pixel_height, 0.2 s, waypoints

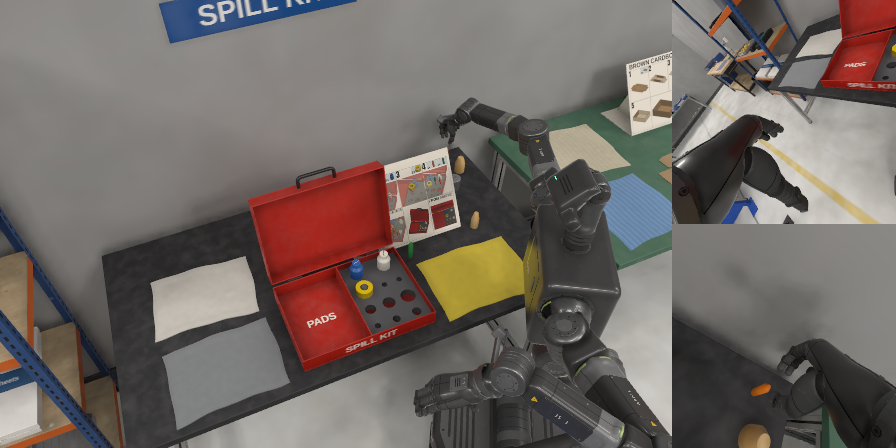R 379 1363 1795, 0 100 0, -30 0 95, 32, tips 16 25 124, 23 72 125, 6 72 125, -10 40 65, -21 39 59. L 184 1147 564, 0 100 0, 98 0 -19, 96, tips 15 12 123, 21 -106 124, 4 -106 125, -13 -107 122, -28 -104 102. Base. Camera 1484, -4 71 70, 100 5 0

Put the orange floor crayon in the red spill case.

R446142101500500500502t499497501i500501500m500500501r500500500l500500501 L446403338500500500500 B500500500
